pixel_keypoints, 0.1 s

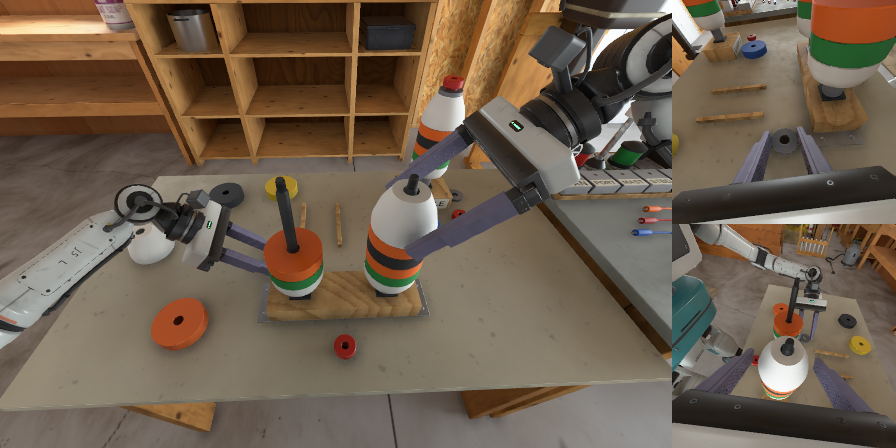R 95 -13 358, -71 51 47, -7 -72 69, 110. L -140 79 575, 72 42 56, 11 72 -69, 47. Base. Head 0 46. Camera 489, 0 -69 -72

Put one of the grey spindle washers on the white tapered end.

R666392483 L381514484434563493436533479
